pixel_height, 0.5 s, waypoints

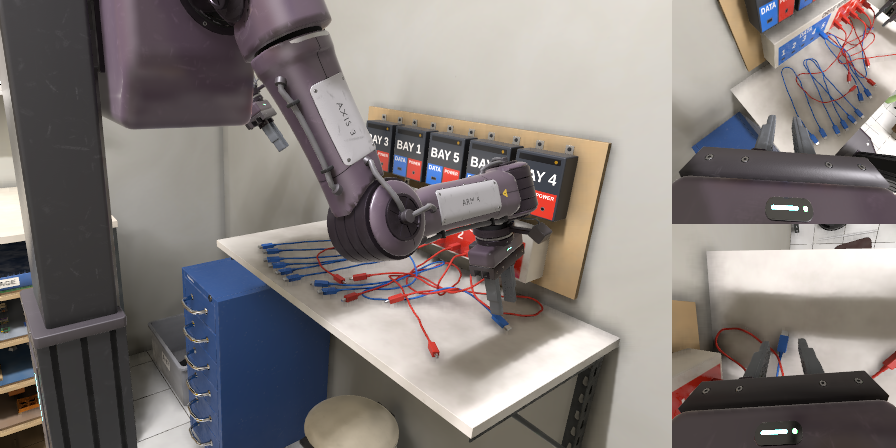R 322 399 802, 26 96 -2, -68 17 -71, 40. L -130 213 1266, 61 79 -9, -15 0 -99, 23. Base. Camera 453, 2 31 95, 100 -5 0

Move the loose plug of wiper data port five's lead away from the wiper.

R498311026483506485496 L281144240 B500500500
